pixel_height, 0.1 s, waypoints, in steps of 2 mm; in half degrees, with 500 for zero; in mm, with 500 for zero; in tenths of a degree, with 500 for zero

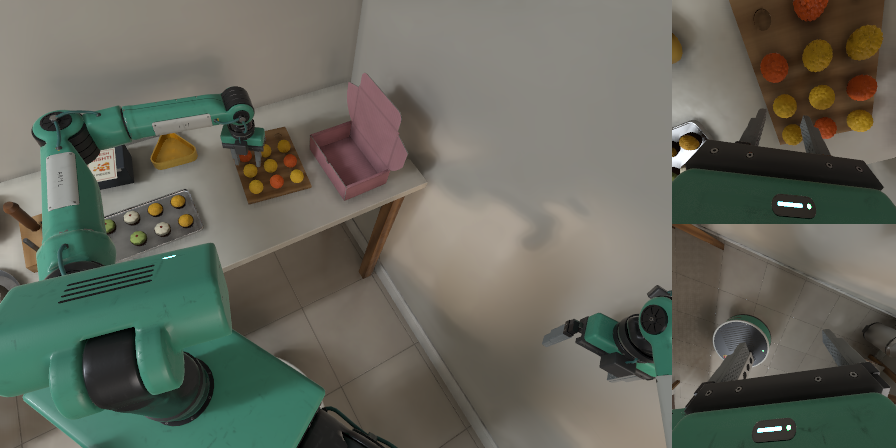R 504 662 134, 0 100 0, 87 0 -50, 110. L -186 867 717, 1 100 0, 100 -1 -5, 51. Base. Camera 1785, 7 86 51, 100 -9 0

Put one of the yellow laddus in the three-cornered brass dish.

R580356561 L248165444500501500499 B500500500
